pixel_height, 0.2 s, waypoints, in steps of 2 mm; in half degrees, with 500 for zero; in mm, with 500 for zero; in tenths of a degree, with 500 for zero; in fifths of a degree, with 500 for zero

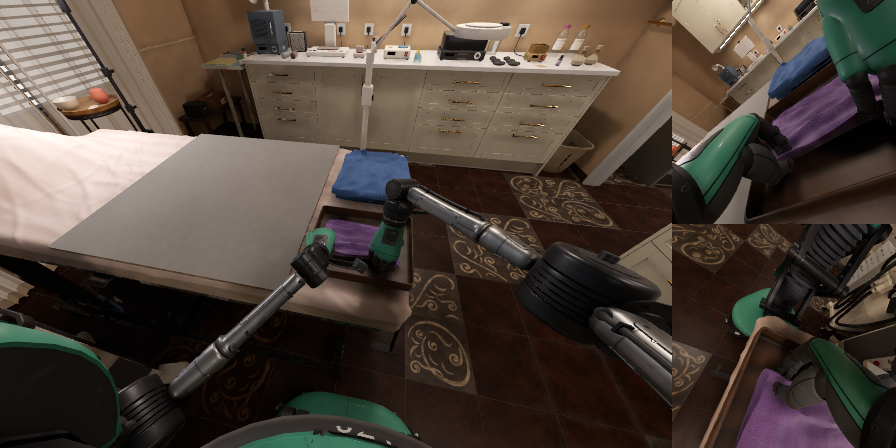R 145 542 362, 9 97 21, -38 23 -90, 9, tips 16 36 124, 21 60 126, 4 59 125, -13 57 122, -27 58 109. L -28 540 401, 2 95 30, -9 30 -95, 9, tips 15 -36 124, 21 -59 125, 4 -60 125, -13 -56 122, -28 -58 109. Base. Head 10 42. Camera 1343, -1 73 69, 100 1 0

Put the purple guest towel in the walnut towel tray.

R389263400492500503513t498491501i500506499m500506500r501508500l500510500 L328251401491499501512t501508500i500494500m500495500r500491500l501491500 B500500500
